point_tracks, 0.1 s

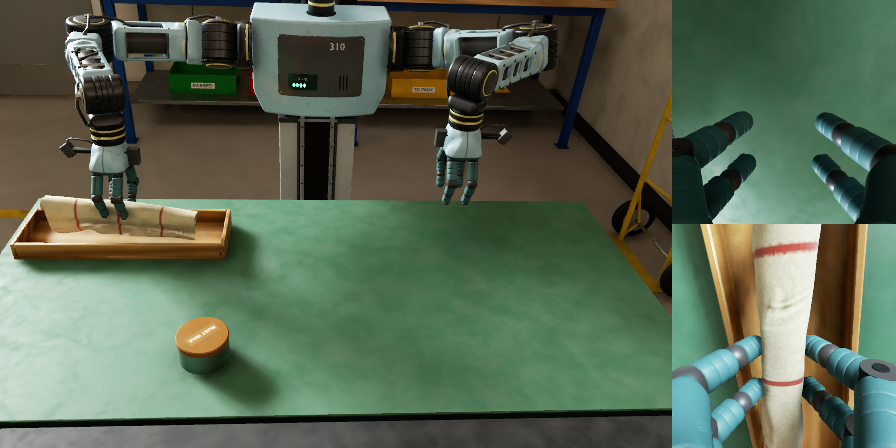R -423 -34 1142, -5 88 46, 3 -46 89, 25, tips 19 -21 131, 19 20 132, -19 19 133, -19 -22 132. L 225 -67 1130, -4 83 56, 4 56 -83, 44, tips 18 30 131, 19 -30 131, -19 -30 131, -19 31 131. Base. Camera 706, 4 -83 -56
0: (109.2, 147.1, 1.087)
1: (113.0, 210.5, 1.122)
2: (121.3, 200.5, 1.162)
3: (0.019, -0.021, 0.131)
4: (0.019, 0.020, 0.132)
5: (-0.019, 0.019, 0.133)
6: (-0.019, -0.022, 0.132)
10: (462.2, 130.7, 1.064)
11: (455.6, 196.7, 1.104)
12: (448.8, 179.7, 1.157)
13: (0.018, 0.030, 0.131)
14: (0.019, -0.030, 0.131)
15: (-0.019, -0.030, 0.131)
16: (-0.019, 0.031, 0.131)
base: (0.000, 0.000, 0.000)

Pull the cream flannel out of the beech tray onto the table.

0: (109.4, 129.2, 1.088)
1: (117.8, 189.2, 1.143)
2: (122.4, 181.4, 1.168)
3: (0.019, -0.003, 0.124)
4: (0.019, -0.009, 0.118)
5: (-0.019, -0.011, 0.118)
6: (-0.019, 0.007, 0.119)
10: (462.5, 130.9, 1.064)
11: (455.8, 196.8, 1.104)
12: (449.1, 179.9, 1.157)
13: (0.018, 0.031, 0.131)
14: (0.019, -0.031, 0.131)
16: (-0.019, 0.030, 0.131)
